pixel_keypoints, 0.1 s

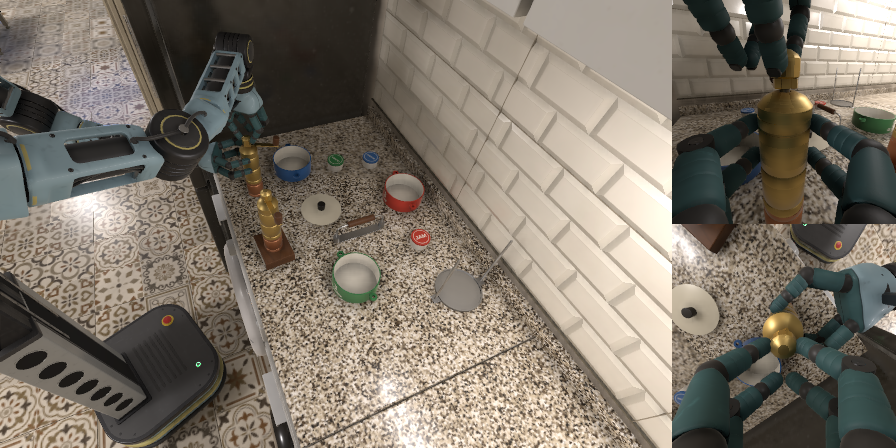R -230 -241 932, -6 60 80, -94 -29 15, 20, tips 19 -18 131, 19 18 131, -19 9 128, -19 -9 128. L -245 -182 980, 100 3 4, 0 79 -61, 40, tips 18 28 130, 19 -28 130, -19 -28 131, -19 28 131. Base. Camera 813, 5 -61 -79

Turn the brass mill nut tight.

R409304497419369495413362500t500507498i500492497m500502501r500498501 L368401503411412509413395499t499476493i501539481m501540480r501461482
